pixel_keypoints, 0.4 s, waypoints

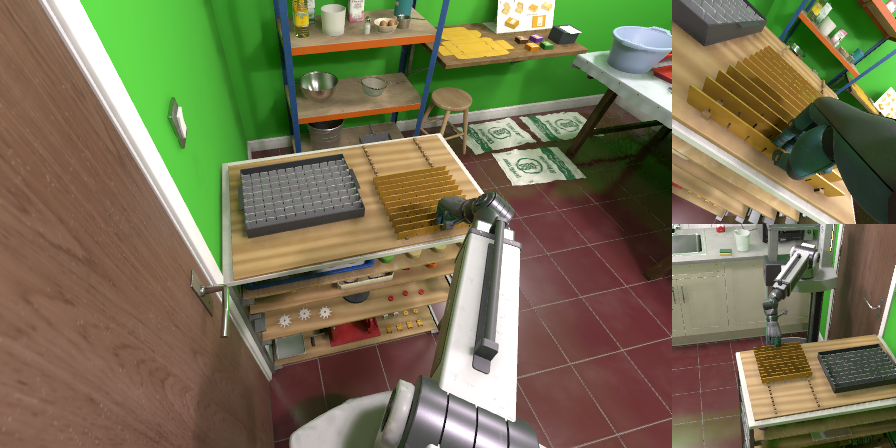R 315 1 968, -2 58 81, -23 -79 57, 0, tips 15 40 122, 23 55 121, 6 56 122, -9 31 76, -18 32 68. Base. Head -10 50. Camera 1673, 0 -64 -77

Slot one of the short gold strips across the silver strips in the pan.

R616459498t502514494i499493498m500494498r500498493l501500493 B500500500
